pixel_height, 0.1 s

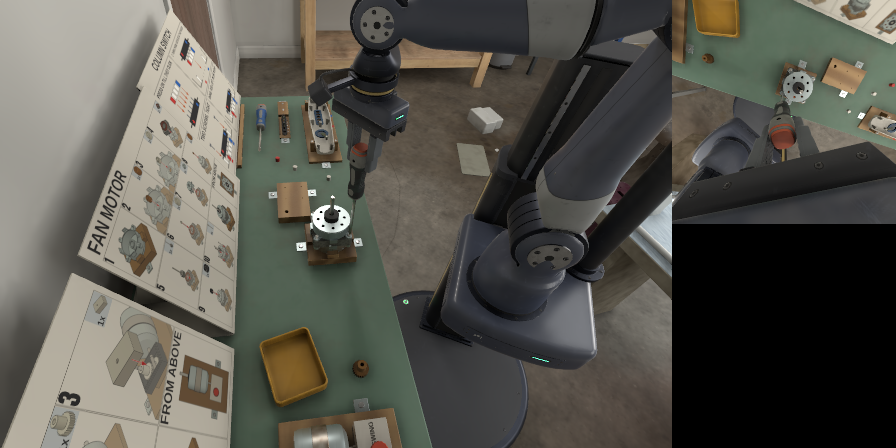R 64 391 499, -1 100 0, -70 0 72, 30. Base. Camera 652, 4 75 67, 100 -5 0

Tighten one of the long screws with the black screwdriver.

R362164249501522499491 B500500500
